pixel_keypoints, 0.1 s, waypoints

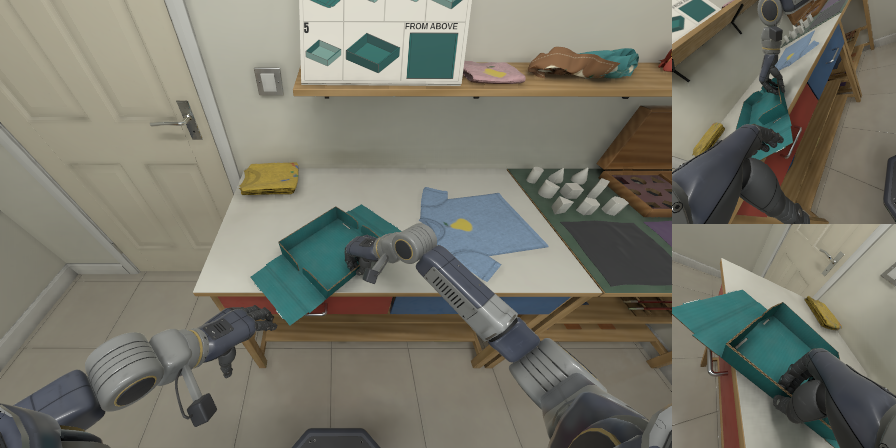R 56 125 727, -4 67 74, -74 -52 43, 0, tips 15 38 124, 20 54 125, 4 53 125, -13 51 122, -27 50 109. L -176 254 543, 5 64 77, -62 62 -48, 96, tips 15 12 123, 21 -105 124, 4 -106 125, -13 -106 121, -28 -103 103. Base. Head 0 46. Camera 1445, 0 -70 -72

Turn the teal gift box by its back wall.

R524526501523570498515562503t500497500i500504500m500504500r500504500l500504500 L393652502392719500435649501t500500500i500499500m499500500r500500501l500499500 B500500500 E500499
